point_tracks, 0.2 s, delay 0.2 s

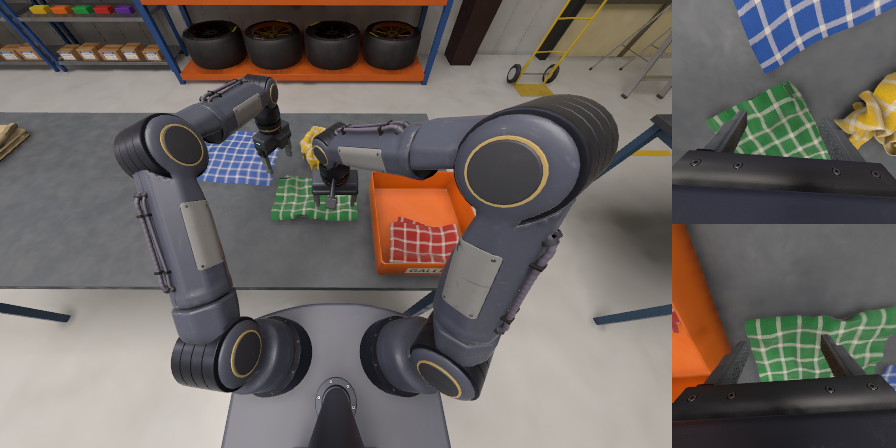R -3 -64 646, 0 41 91, -100 0 0, 88. L -187 -207 742, 0 53 85, 53 -72 45, 88. Base. Head 0 58. Camera 1451, 0 -53 -85
0: (333.9, 175.9, 0.537)
1: (352.8, 201.0, 0.646)
2: (315.4, 201.0, 0.646)
10: (269.5, 128.0, 0.640)
11: (288.6, 151.0, 0.766)
12: (267.6, 170.3, 0.717)
base: (0.000, 0.000, 0.000)
head: (-0.001, 1.011)

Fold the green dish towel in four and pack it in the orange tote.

0: (326.1, 179.7, 0.551)
1: (345.8, 200.8, 0.664)
2: (309.4, 200.8, 0.664)
10: (280.7, 129.3, 0.652)
11: (301.2, 153.8, 0.772)
12: (274.5, 168.5, 0.735)
